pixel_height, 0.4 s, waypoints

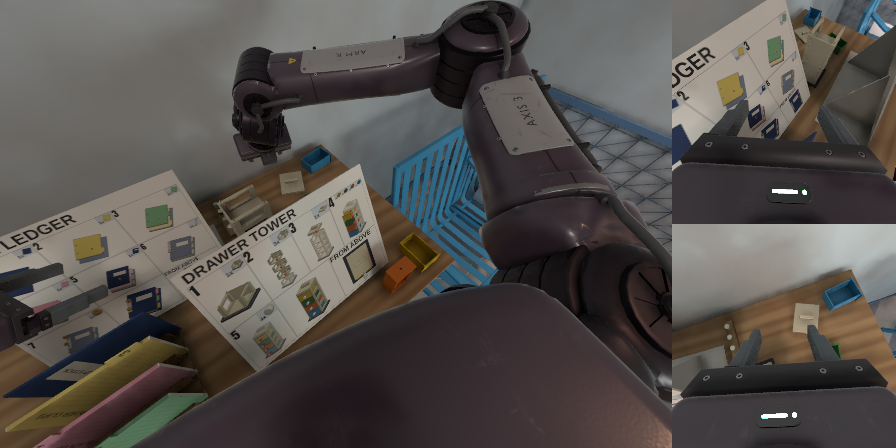R -179 424 503, -24 79 56, 92 0 39, 63. L -438 404 156, 30 61 73, 93 0 -38, 96. Base. Camera 651, 0 83 56, 100 0 0

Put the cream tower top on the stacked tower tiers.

R279150188504511501500 L074281247 B500500500
